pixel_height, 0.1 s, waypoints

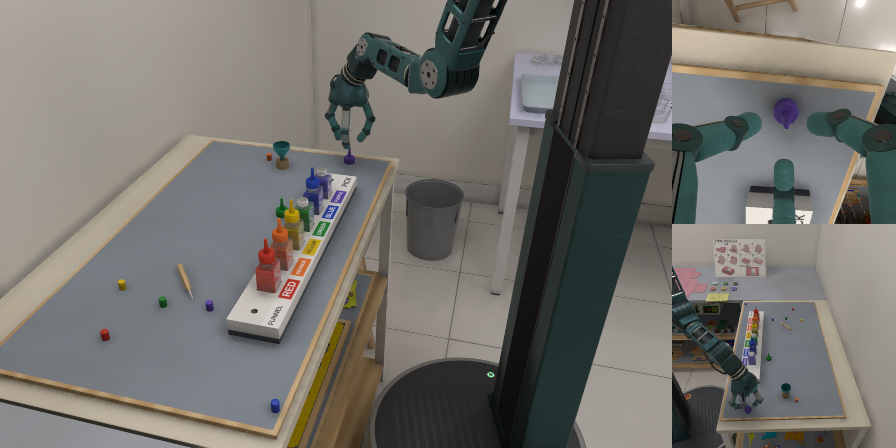R 28 629 1382, 0 100 0, 77 0 -63, 44, tips 0 -30 152, 26 15 152, -26 15 152. Base. Camera 706, 0 54 84, 100 1 0

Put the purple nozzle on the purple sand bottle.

R348139072501500500501t500500500i500500500m500500500 B500500500
